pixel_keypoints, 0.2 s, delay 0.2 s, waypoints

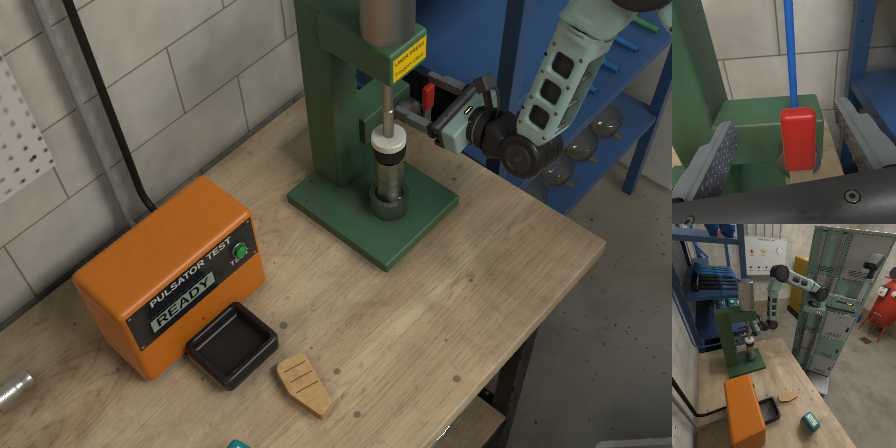R 138 -213 1399, -72 -45 54, 65 -70 29, 77. Camera 1188, -6 -60 -80

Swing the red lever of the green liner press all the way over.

R673374480595361481631303482
